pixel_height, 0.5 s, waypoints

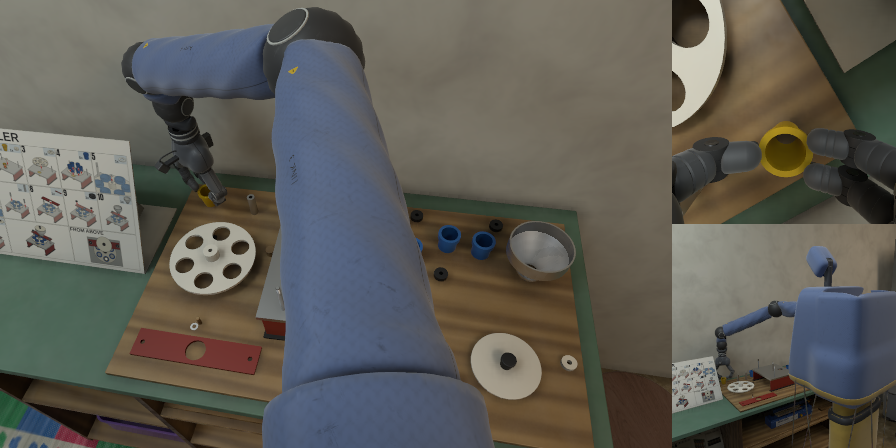R -341 846 758, 0 100 0, -68 0 73, 34, tips 0 -29 159, 15 27 160, -15 27 160. Camera 907, -3 79 61, 100 4 0

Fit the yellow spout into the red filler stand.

R209185091500500500485t500504499i500497499m500497499
